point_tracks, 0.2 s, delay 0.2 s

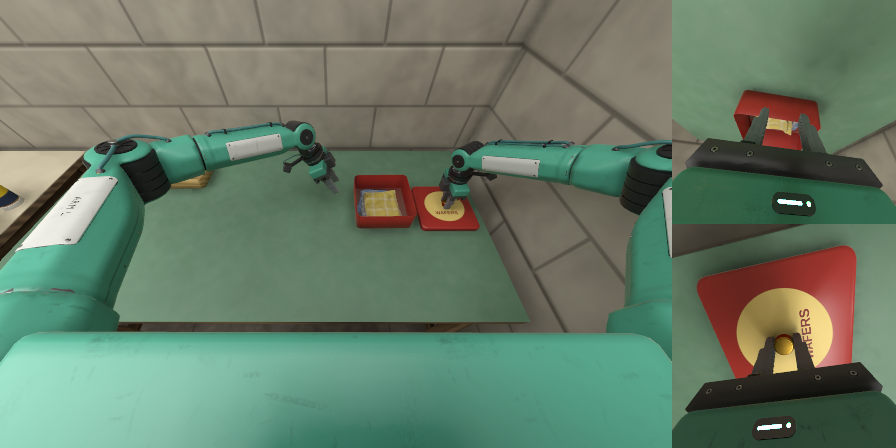R 407 -80 827, 8 57 82, -1 82 -57, 27. L -4 -136 763, 46 51 72, 0 -82 58, 44. Base. Head 0 54. Camera 665, 0 -58 -82
0: (456.7, 177.5, 0.729)
1: (443.4, 196.7, 0.841)
2: (446.8, 206.4, 0.814)
10: (315.1, 157.7, 0.676)
11: (333.8, 176.6, 0.781)
12: (333.7, 190.0, 0.744)
base: (0.000, 0.000, 0.000)
head: (0.002, 0.949)

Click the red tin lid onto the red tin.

0: (460.8, 170.4, 0.703)
1: (447.6, 193.7, 0.807)
2: (449.2, 197.9, 0.796)
10: (315.1, 157.7, 0.676)
11: (333.7, 176.6, 0.781)
12: (333.7, 190.0, 0.744)
